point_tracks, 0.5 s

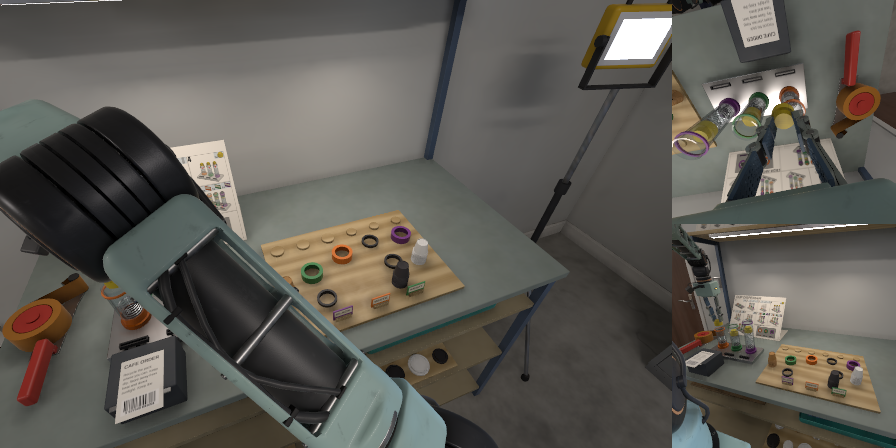R -444 83 636, -5 67 74, -90 29 -32, 30. Base. Camera 692, 0 -76 -65
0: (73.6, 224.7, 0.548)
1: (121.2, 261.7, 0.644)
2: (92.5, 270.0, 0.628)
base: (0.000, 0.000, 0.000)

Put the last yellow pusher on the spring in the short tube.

0: (68.1, 225.0, 0.564)
1: (112.7, 261.5, 0.659)
2: (89.3, 268.2, 0.646)
